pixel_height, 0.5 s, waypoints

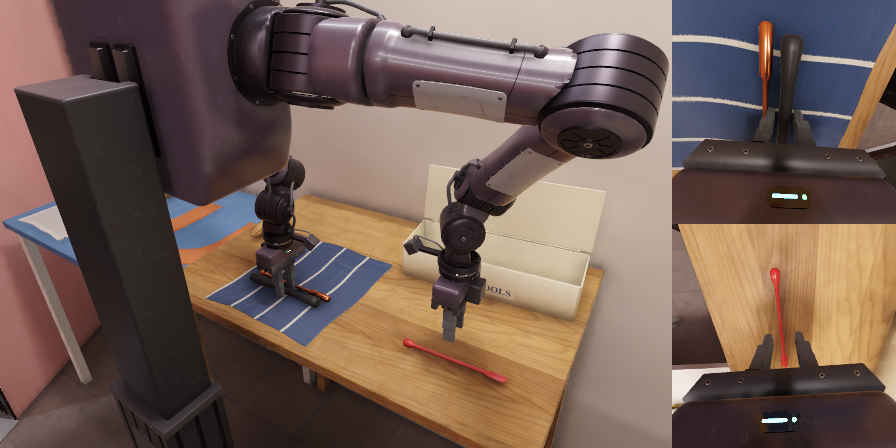R 180 580 660, 0 100 0, 55 0 84, 31. L -152 640 888, 0 100 0, -58 0 -81, 26. Base. Camera 659, -3 48 88, 100 5 0

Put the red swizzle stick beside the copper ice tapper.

R453345043 L273269061500500500500 B500500500
